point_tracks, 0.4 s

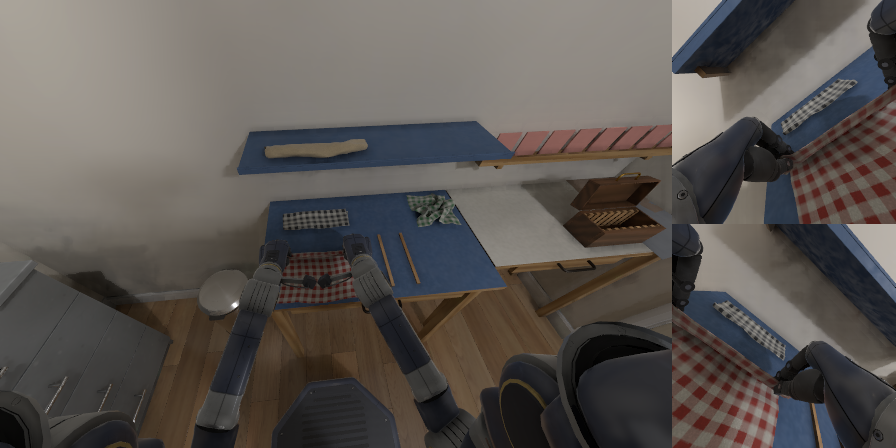R 40 90 709, -4 29 96, -13 -95 28, 0, tips 15 41 126, 25 49 125, 9 51 127, -10 43 56, -22 42 51. L -155 104 697, -2 29 96, 6 96 -29, 0, tips 15 -43 125, 24 -52 126, 4 -49 126, -10 -43 56, -22 -42 51. Base. Head -6 49. Camera 1443, 0 -66 -75
0: (351.9, 243.7, 0.595)
1: (348.0, 254.5, 0.707)
2: (347.1, 248.3, 0.712)
3: (0.015, 0.041, 0.126)
4: (0.025, 0.049, 0.125)
5: (0.009, 0.051, 0.127)
6: (-0.010, 0.043, 0.056)
7: (-0.022, 0.042, 0.051)
10: (276.4, 249.8, 0.582)
11: (285.1, 259.8, 0.694)
12: (285.2, 253.4, 0.700)
13: (0.015, -0.043, 0.125)
14: (0.024, -0.052, 0.126)
15: (0.004, -0.049, 0.126)
16: (-0.010, -0.043, 0.056)
17: (-0.022, -0.042, 0.051)
base: (0.000, 0.000, 0.000)
head: (-0.099, 0.850)

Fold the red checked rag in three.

0: (352.9, 256.5, 0.596)
1: (348.4, 261.1, 0.712)
2: (347.6, 254.8, 0.716)
3: (0.017, 0.064, 0.118)
4: (0.021, 0.040, 0.122)
5: (0.005, 0.039, 0.120)
6: (-0.010, 0.042, 0.056)
7: (-0.021, 0.042, 0.051)
10: (277.6, 263.1, 0.584)
11: (285.8, 266.6, 0.700)
12: (285.7, 260.1, 0.703)
13: (0.017, -0.061, 0.117)
14: (0.022, -0.042, 0.122)
15: (0.005, -0.041, 0.121)
head: (-0.101, 0.850)
